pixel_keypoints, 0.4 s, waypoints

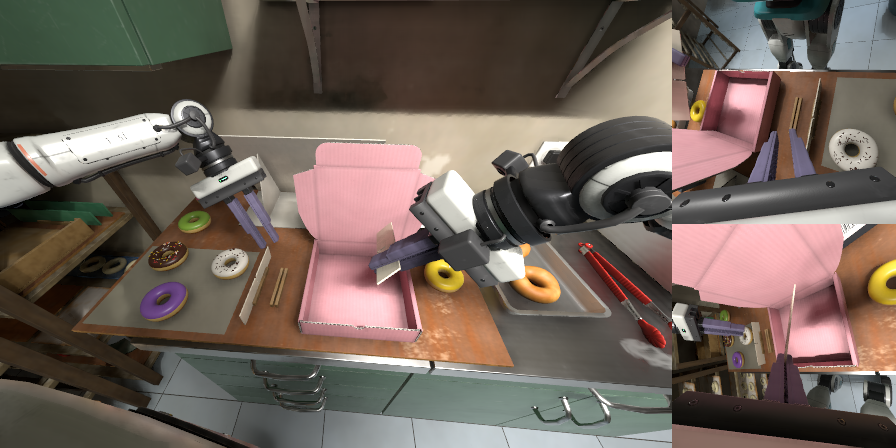R 71 64 356, -54 40 74, 70 70 13, 2. L -152 33 499, 41 83 39, -90 44 1, 20. Base. Head 16 42. Camera 481, 0 -74 -67

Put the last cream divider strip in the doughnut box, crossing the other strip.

R603516470557568513568572505 L419454600418527579434527576 B500500500 E499500
